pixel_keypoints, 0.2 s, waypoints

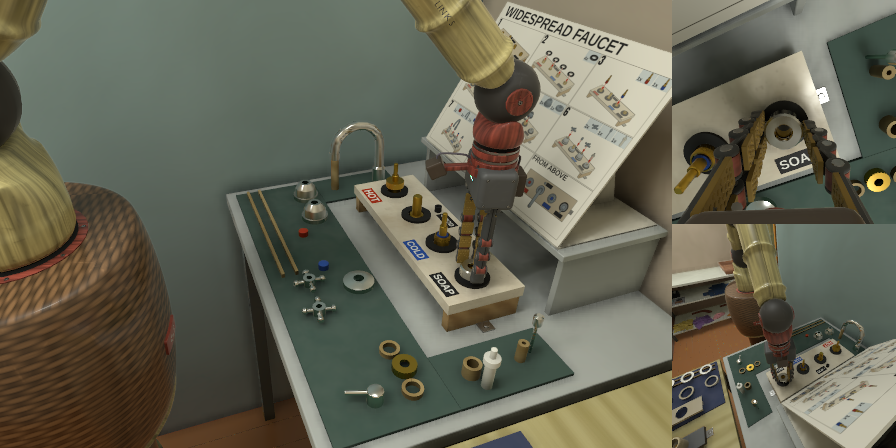R 220 59 840, 0 83 56, -1 56 -83, 39. Camera 599, -1 -84 -55

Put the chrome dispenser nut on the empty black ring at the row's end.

R649457501641540496633568507
